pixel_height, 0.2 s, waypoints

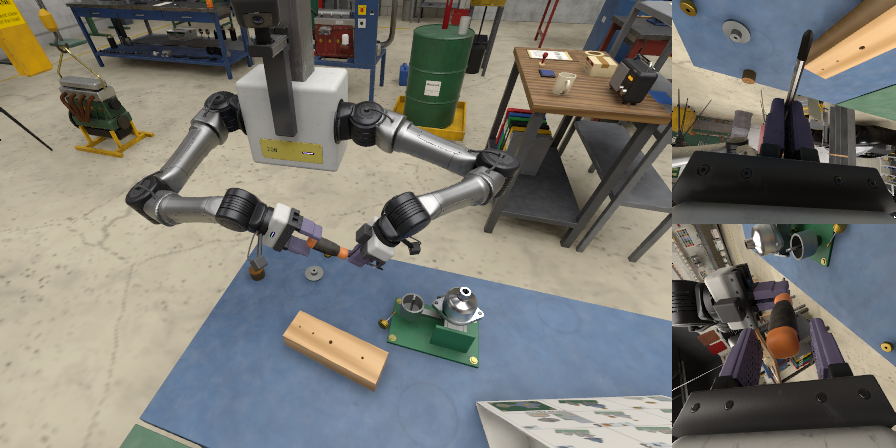R -70 517 491, 87 49 -6, -49 87 3, 52. L 38 574 484, -57 82 4, -7 0 -100, 5. Base. Camera 787, -2 69 73, 100 2 0

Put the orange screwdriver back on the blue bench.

R297234287500500500500 L357257214500500500495 B500500500
